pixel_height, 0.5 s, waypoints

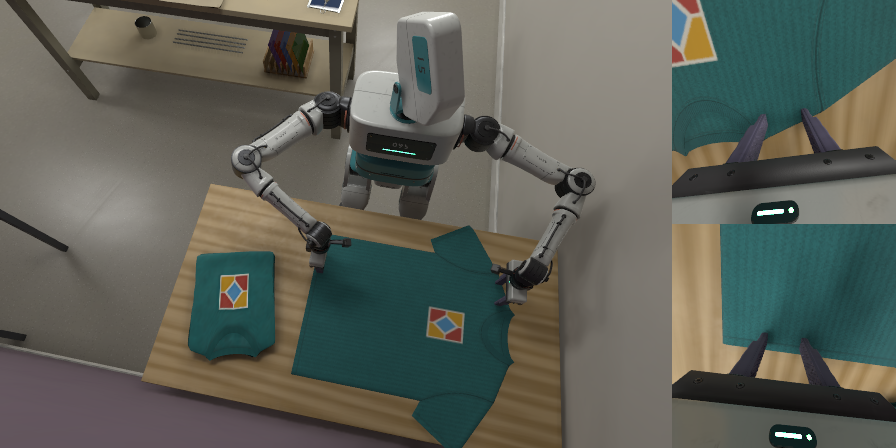R -52 1366 433, 0 100 0, -18 0 -98, 59. L 558 1366 319, 0 100 0, 18 0 98, 62. Base. Camera 1384, 0 92 39, 100 0 0

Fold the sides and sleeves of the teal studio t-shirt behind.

R321260016500500500500 L498292015500500500497 B500500500
